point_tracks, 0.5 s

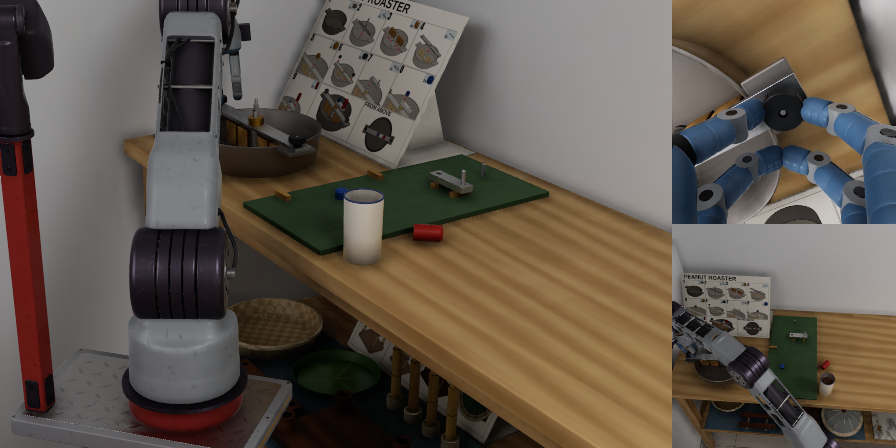R -208 -249 2069, 5 91 41, -10 -40 91, 23, tips 18 -20 146, 18 19 146, -18 5 142, -18 -7 142. Camera 656, 2 -92 -38
0: (221.2, 32.0, 2.020)
1: (227.1, 96.8, 2.049)
2: (226.8, 90.3, 2.088)
3: (0.018, -0.020, 0.146)
4: (0.018, 0.019, 0.146)
5: (-0.018, 0.005, 0.142)
6: (-0.018, -0.007, 0.142)

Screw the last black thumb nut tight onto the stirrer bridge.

0: (218.1, 32.9, 2.012)
1: (214.6, 96.8, 2.047)
2: (228.0, 94.8, 2.060)
3: (0.018, -0.007, 0.142)
4: (0.018, 0.001, 0.139)
5: (-0.018, 0.001, 0.140)
6: (-0.018, -0.003, 0.140)
